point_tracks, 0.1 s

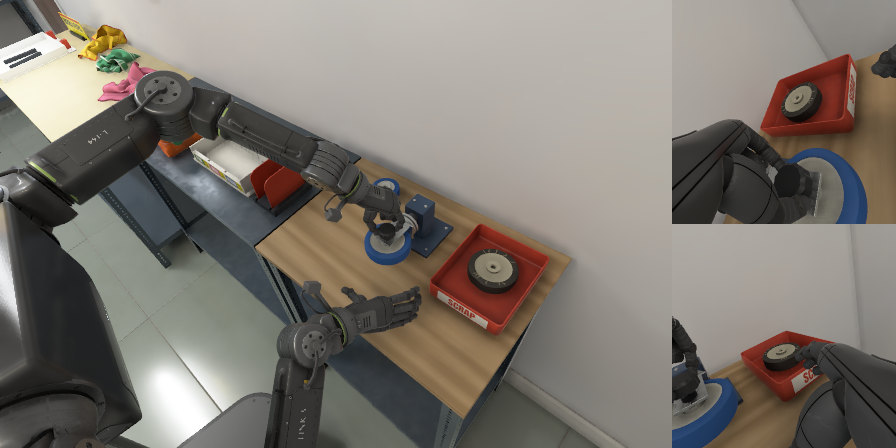R 86 124 735, 25 -29 92, 96 -2 -27, 81, tips 13 -29 91, 18 107 92, 3 108 93, -10 108 90, -25 103 72. L 102 11 796, 15 64 75, -99 10 11, 16, tips 16 -22 104, 12 -63 105, 5 -38 53, -8 -36 47, -18 -35 43. Base. Camera 741, -15 -64 -75
0: (369.2, 320.7, 0.624)
1: (354.0, 287.3, 0.748)
2: (406.4, 288.5, 0.721)
3: (0.013, -0.029, 0.091)
4: (0.018, 0.107, 0.092)
5: (0.003, 0.108, 0.093)
6: (-0.010, 0.108, 0.090)
7: (-0.025, 0.103, 0.072)
10: (381.0, 186.9, 0.706)
11: (375.6, 229.0, 0.798)
12: (393.0, 227.3, 0.794)
13: (0.016, -0.022, 0.104)
14: (0.012, -0.063, 0.105)
15: (0.005, -0.038, 0.053)
16: (-0.008, -0.036, 0.047)
17: (-0.018, -0.035, 0.043)
base: (0.000, 0.000, 0.000)

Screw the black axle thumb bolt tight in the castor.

0: (369.3, 320.8, 0.624)
1: (354.1, 287.3, 0.748)
2: (406.3, 288.6, 0.721)
4: (0.018, 0.107, 0.091)
6: (-0.010, 0.108, 0.091)
10: (381.3, 187.0, 0.705)
11: (379.6, 227.8, 0.798)
12: (389.6, 228.7, 0.793)
13: (0.015, -0.060, 0.085)
14: (0.020, -0.019, 0.082)
16: (-0.009, -0.036, 0.047)
